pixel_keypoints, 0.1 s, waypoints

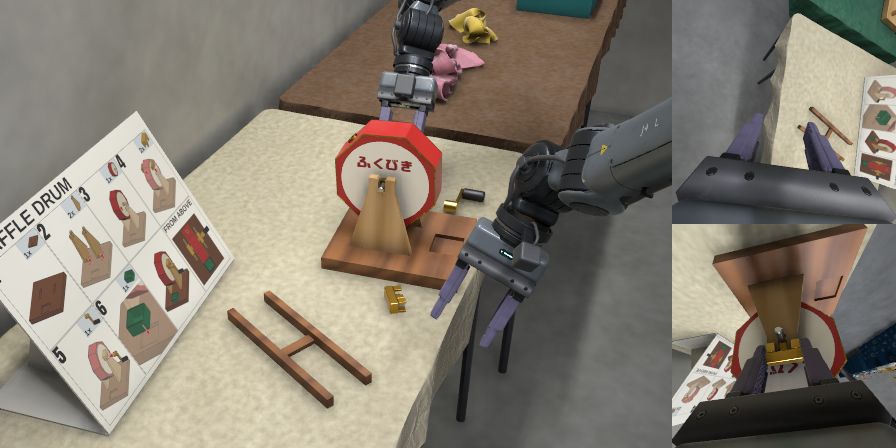R 106 -135 1385, -20 97 -11, 95 16 -25, 47. L 158 120 991, -44 84 31, -85 -50 14, 58. Base. Camera 814, 0 -84 -54

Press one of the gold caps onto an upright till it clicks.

R575294506546388505578395507 L675524499599619500653668500 B500500500
